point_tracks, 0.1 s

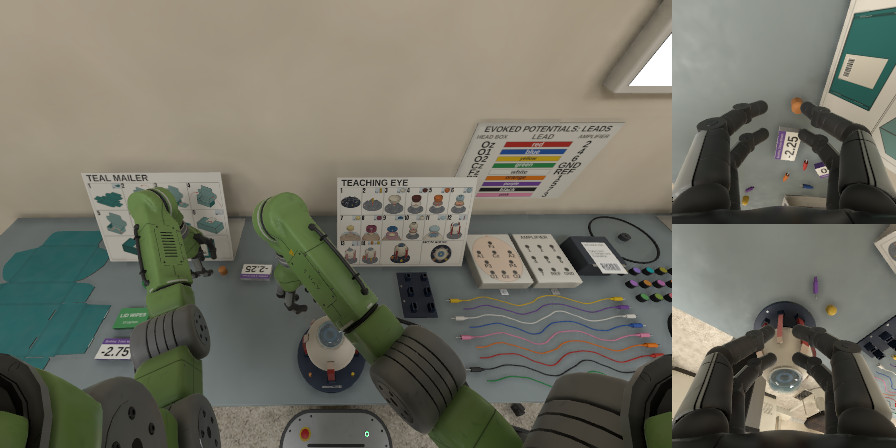R -71 173 622, 9 73 68, 79 -47 40, 18, tips 19 -17 147, 18 17 147, -18 17 146, -18 -17 146. L -389 120 788, 8 63 77, -9 -76 64, 36, tips 18 26 147, 18 -26 147, -18 -26 147, -18 26 146. Base. Head 0 50. Camera 781, 0 -64 -77
0: (295.1, 264.8, 0.540)
1: (298.0, 301.1, 0.614)
2: (311.4, 291.6, 0.630)
3: (0.019, -0.017, 0.147)
4: (0.018, 0.017, 0.147)
5: (-0.018, 0.017, 0.146)
6: (-0.018, -0.017, 0.146)
10: (183.2, 239.7, 0.695)
11: (206.4, 255.3, 0.805)
12: (202.3, 271.4, 0.770)
13: (0.018, 0.026, 0.147)
14: (0.018, -0.026, 0.147)
15: (-0.018, -0.026, 0.147)
16: (-0.018, 0.026, 0.146)
base: (0.000, 0.000, 0.000)
head: (0.001, 0.873)

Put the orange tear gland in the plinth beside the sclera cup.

0: (295.2, 264.8, 0.540)
1: (298.1, 301.1, 0.615)
2: (311.5, 291.7, 0.630)
5: (-0.018, 0.018, 0.146)
6: (-0.018, -0.018, 0.146)
10: (184.5, 239.3, 0.702)
11: (206.2, 254.6, 0.813)
12: (206.2, 269.7, 0.779)
13: (0.018, 0.025, 0.147)
15: (-0.018, -0.025, 0.147)
16: (-0.018, 0.025, 0.146)
head: (-0.002, 0.873)
